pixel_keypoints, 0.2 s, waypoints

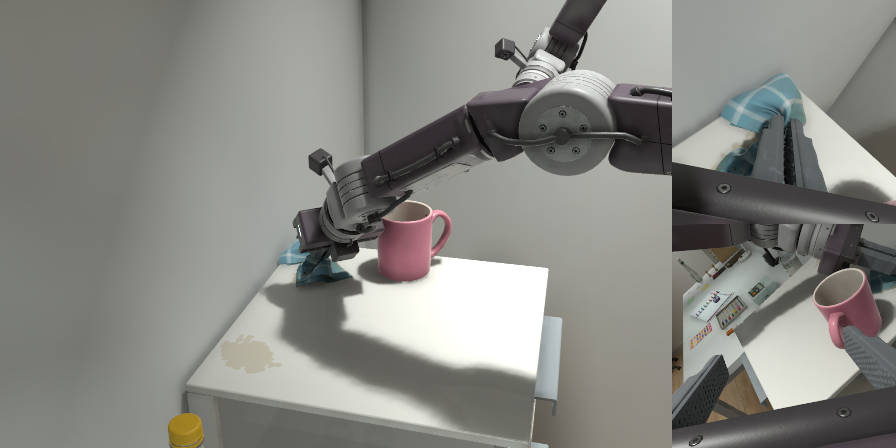R 238 -101 1103, -46 69 -56, -71 10 70, 110. L -24 39 1138, -23 31 92, 94 -17 29, 5. Camera 1410, -3 -91 -42

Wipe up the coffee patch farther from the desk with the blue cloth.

R687321500700384500625406500 L511506484493549481480555480
